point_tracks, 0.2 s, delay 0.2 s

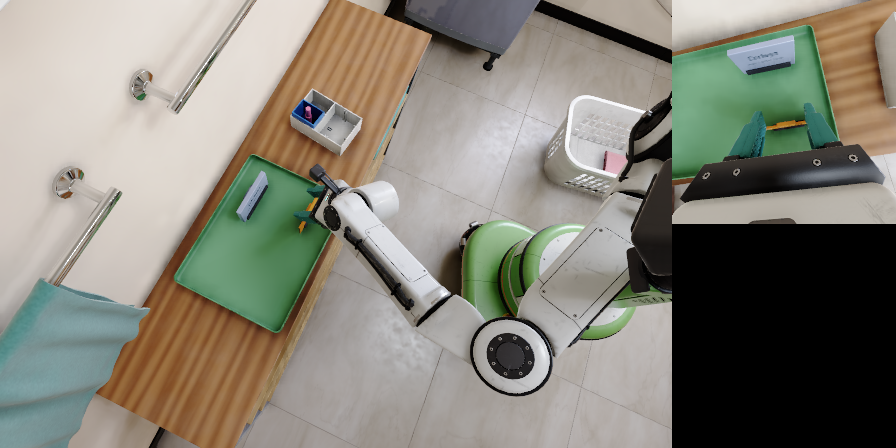R -66 -45 898, -60 -3 80, 44 -85 30, 55. Base. Camera 937, 6 -30 -95
0: (338.2, 203.1, 0.803)
1: (298.9, 217.1, 0.887)
2: (313.8, 190.2, 0.909)
base: (0.000, 0.000, 0.000)

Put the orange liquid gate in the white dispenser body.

0: (337.8, 206.6, 0.822)
1: (300.2, 218.3, 0.907)
2: (313.0, 195.1, 0.927)
